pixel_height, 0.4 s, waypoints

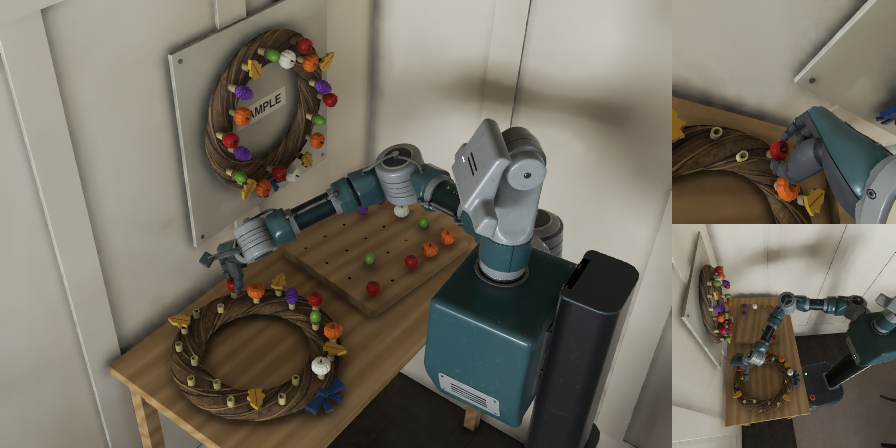R -225 1239 1344, -2 100 1, -51 -2 86, 20, tips 15 22 124, 15 70 125, 7 44 65, -10 42 58, -22 40 53. Base. Camera 1317, 0 62 78, 100 0 0

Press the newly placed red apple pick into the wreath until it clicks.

R233276099500500500508t500495500i500506500m500500507r500499505l501498503 B500500500
